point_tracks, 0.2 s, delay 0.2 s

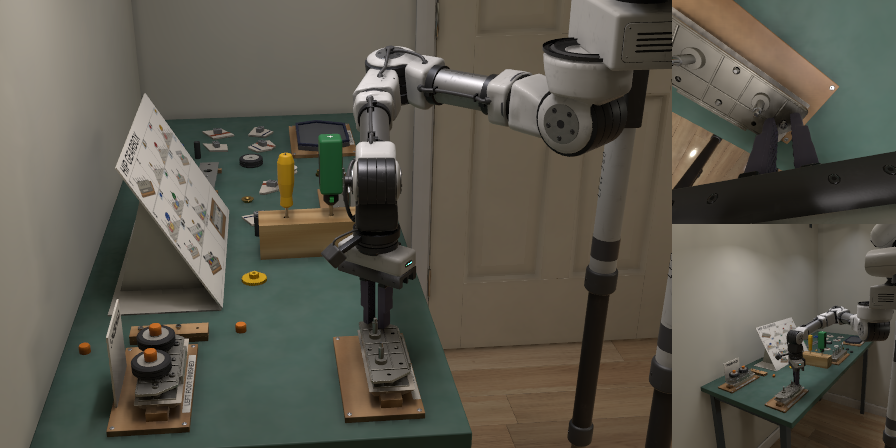R 62 142 1430, 2 91 41, -81 -23 55, 16. Base. Camera 781, -1 -91 -41
0: (375.5, 245.0, 1.381)
1: (385.5, 319.1, 1.420)
2: (366.0, 312.5, 1.440)
base: (0.000, 0.000, 0.000)

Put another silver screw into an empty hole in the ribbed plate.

0: (375.0, 235.5, 1.375)
1: (384.9, 310.3, 1.414)
2: (365.4, 303.7, 1.434)
